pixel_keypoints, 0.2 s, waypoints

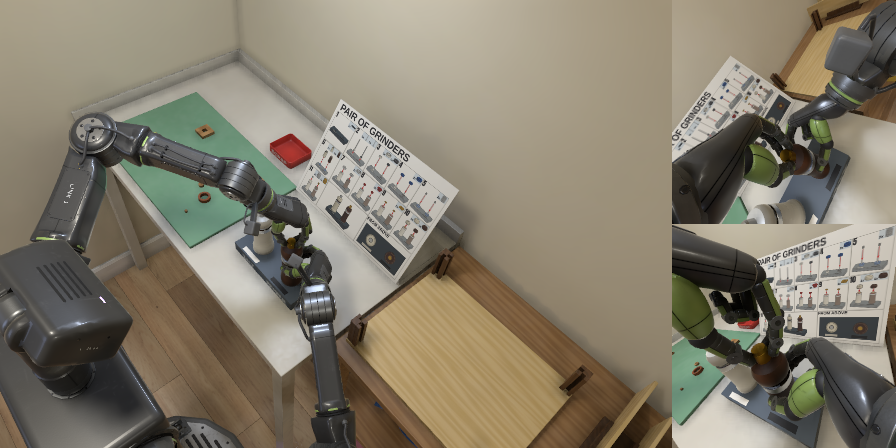R -100 89 1213, -65 -5 76, 65 -56 52, 41, tips 16 17 124, 24 73 126, 6 73 125, -10 43 56, -22 42 51. L -103 40 1159, -8 62 78, -98 8 -17, 12, tips 16 -33 124, 24 -62 126, 6 -59 124, -10 -41 57, -21 -40 52. Base. Camera 1113, 7 -63 -78

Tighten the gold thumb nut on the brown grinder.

R489562500451562503464546497t502532491i498486497m500483494r500499500l501499501 L455474502450523504459525498t501486496i498510497m500504498r499499499l500500500 B500500500
